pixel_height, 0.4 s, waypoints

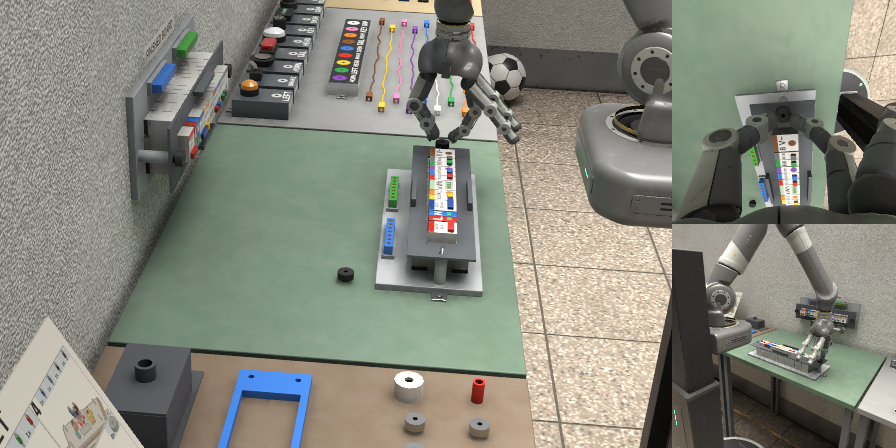R 223 735 1828, 0 100 0, 98 0 -21, 15, tips 0 -20 176, 30 124 157, 0 18 178, -30 125 157. Camera 837, 2 45 89, 100 -4 0

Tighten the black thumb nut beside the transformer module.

R443129102500397500500t500500500i500500500m500500500r500500500
